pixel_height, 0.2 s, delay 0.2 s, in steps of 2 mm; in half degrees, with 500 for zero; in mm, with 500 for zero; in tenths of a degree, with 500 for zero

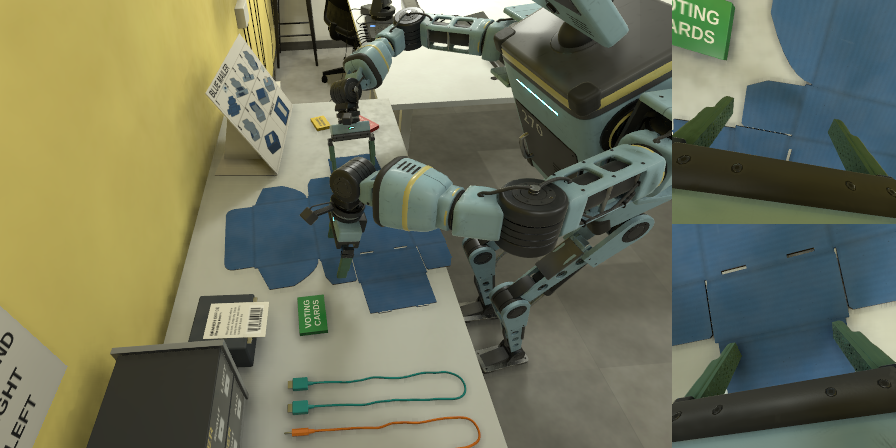R 32 709 970, 9 86 -50, -98 0 -19, 106. L -17 677 592, -18 98 -2, -17 -1 98, 110. Base. Camera 1527, -2 70 71, 100 3 0

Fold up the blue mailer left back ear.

R353167401501500500499 L335252423 B500500500
